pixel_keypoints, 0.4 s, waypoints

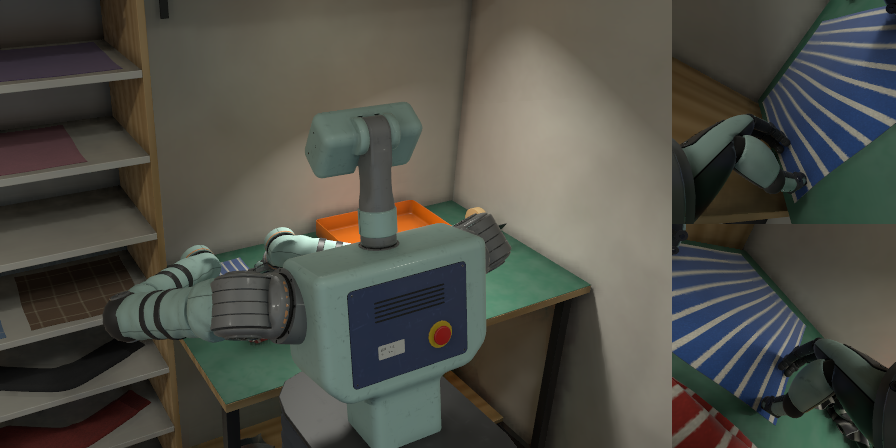R -180 171 1910, -3 89 46, -42 -42 80, 40, tips 13 13 104, 18 66 105, 4 66 105. L -360 210 1820, -12 91 41, 53 40 -74, 40, tips 13 -13 104, 18 -66 106, 3 -65 105. Base. Camera 1013, 2 -90 -44

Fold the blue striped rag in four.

R427540501432610502424594499t500505500i500495500m500495500 L351564500354639502345622499t500495501i500506500m500505500 B500500500
